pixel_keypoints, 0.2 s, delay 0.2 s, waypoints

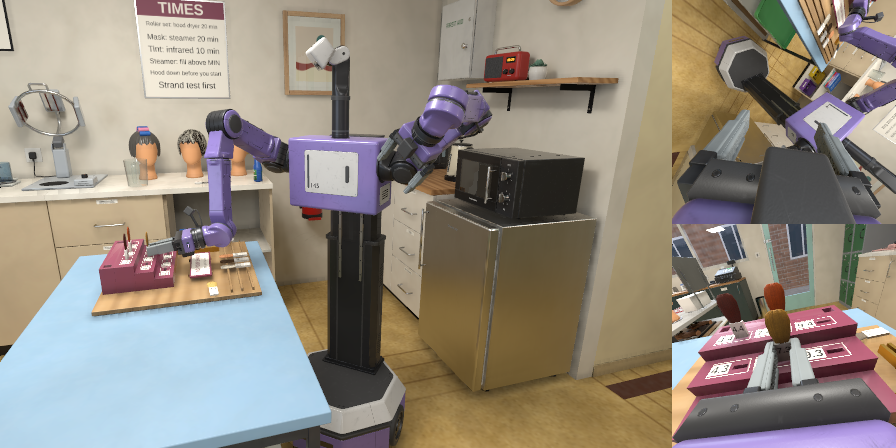R -554 76 1290, -94 24 -23, -29 -26 92, 21. L 146 -125 1022, -37 53 77, -57 -78 27, 94. Base. Camera 516, 1 -96 -27

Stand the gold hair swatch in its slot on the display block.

R357522501316541496317533505 L585369500545394500574447500 B500500500
